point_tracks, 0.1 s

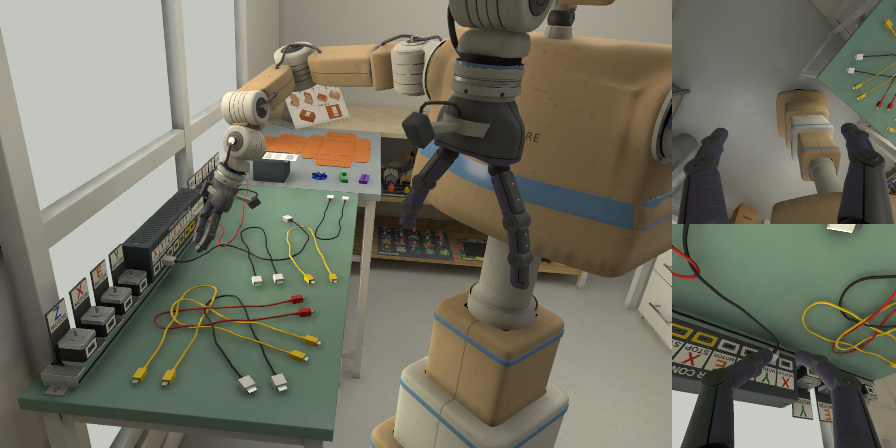R -293 38 1054, -46 86 23, 36 41 -83, 25, tips 0 -21 146, 0 20 146. L 125 19 503, -5 91 42, -58 -37 73, 126, tips 0 75 146, 0 -74 147. Base. Camera 583, 5 -91 -42
0: (220.7, 191.9, 1.026)
1: (196.7, 236.2, 1.072)
2: (199.5, 245.6, 1.035)
3: (0.000, -0.021, 0.146)
4: (0.000, 0.020, 0.146)
10: (477.6, 125.0, 0.453)
11: (408.5, 215.8, 0.556)
12: (518.4, 272.6, 0.450)
13: (0.000, 0.075, 0.146)
14: (0.000, -0.074, 0.147)
base: (0.000, 0.000, 0.000)

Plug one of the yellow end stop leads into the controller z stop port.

0: (239.3, 187.5, 1.043)
1: (214.2, 235.3, 1.073)
2: (224.7, 243.3, 1.041)
4: (0.000, 0.021, 0.147)
